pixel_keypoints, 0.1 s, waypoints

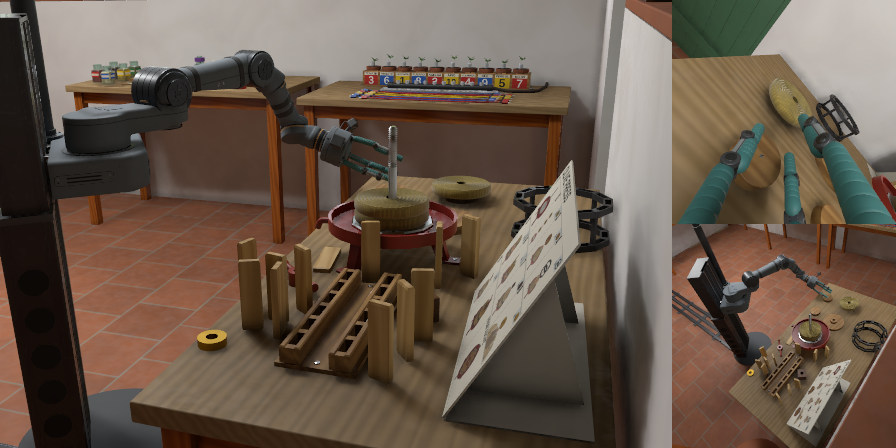R 156 -148 1930, 92 38 -12, 31 -87 -38, 57. Base. Camera 556, -2 -95 -32

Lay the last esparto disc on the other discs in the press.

R517393500551437500562399500 B545466500
